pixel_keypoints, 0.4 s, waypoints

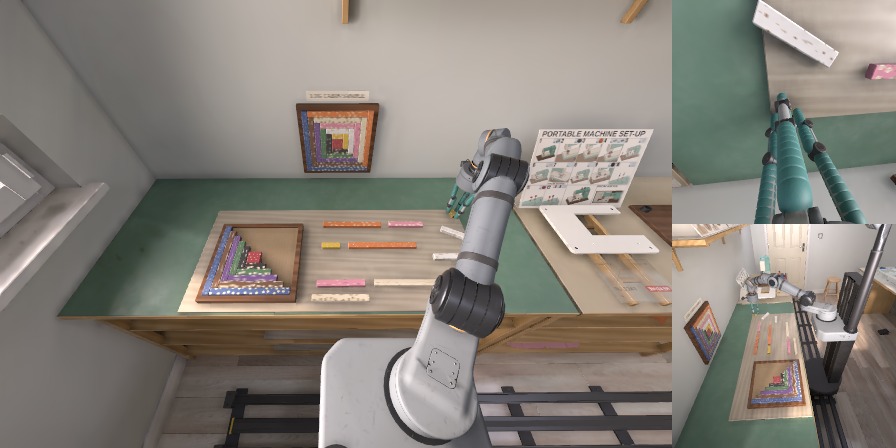R 463 -50 929, -1 64 77, -75 50 -43, 26. Base. Head 0 50. Camera 1519, 0 -64 -77

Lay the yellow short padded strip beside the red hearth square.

R632439483621471482615478487 B500501500
